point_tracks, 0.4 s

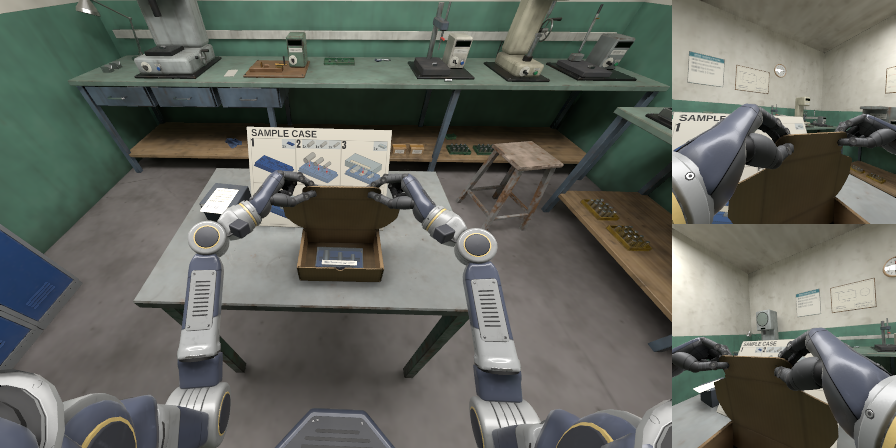R 87 -72 576, -84 -2 54, 3 -100 0, 0, tips 17 44 124, 24 57 126, 6 52 124, -10 42 56, -22 41 51. L -58 -76 577, 86 2 51, -3 100 1, 0, tips 18 -43 123, 23 -56 126, 6 -51 124, -10 -41 58, -21 -41 52. Base. Camera 594, 0 -69 -73
0: (426.1, 189.6, 0.510)
1: (372.4, 196.4, 0.576)
2: (372.6, 187.8, 0.576)
3: (0.017, 0.044, 0.124)
4: (0.024, 0.057, 0.126)
5: (0.006, 0.052, 0.124)
6: (-0.010, 0.042, 0.056)
7: (-0.022, 0.041, 0.051)
10: (257.4, 185.4, 0.516)
11: (309.8, 194.7, 0.577)
12: (310.0, 186.1, 0.577)
13: (0.018, -0.043, 0.123)
14: (0.023, -0.056, 0.126)
15: (0.006, -0.051, 0.124)
16: (-0.010, -0.041, 0.058)
17: (-0.021, -0.041, 0.052)
base: (0.000, 0.000, 0.000)

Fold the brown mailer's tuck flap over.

0: (422.3, 201.2, 0.531)
1: (371.1, 199.5, 0.597)
2: (371.5, 191.1, 0.592)
3: (0.019, 0.083, 0.098)
4: (0.018, 0.031, 0.112)
5: (0.005, 0.035, 0.113)
6: (-0.011, 0.042, 0.056)
7: (-0.021, 0.041, 0.051)
10: (260.5, 197.2, 0.538)
11: (310.8, 197.8, 0.600)
12: (310.7, 189.6, 0.594)
13: (0.020, -0.080, 0.099)
14: (0.018, -0.030, 0.112)
15: (0.004, -0.032, 0.112)
16: (-0.010, -0.041, 0.057)
17: (-0.022, -0.042, 0.051)
